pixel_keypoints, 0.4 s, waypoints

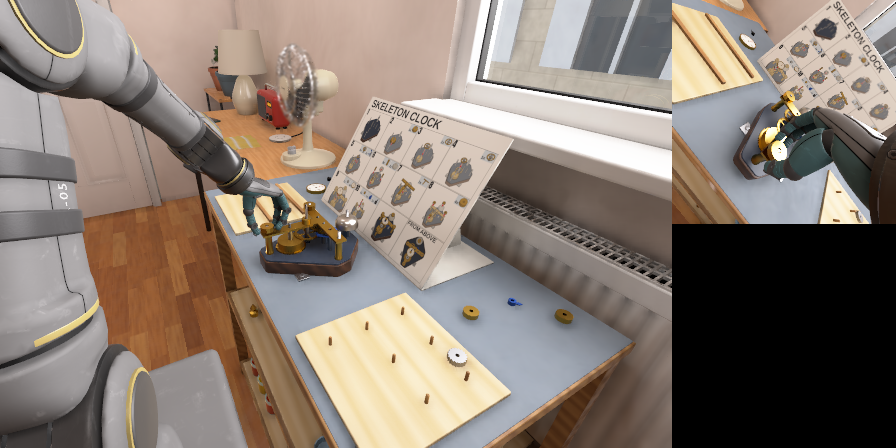R -131 4 667, -1 87 49, 78 -30 55, 30, tips 13 18 105, 20 60 105, 5 60 106. Base. Camera 428, 1 -87 -50

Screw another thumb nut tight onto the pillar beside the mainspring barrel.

R424413497426511490434494506t500500500i500499500m500500500 B500499500
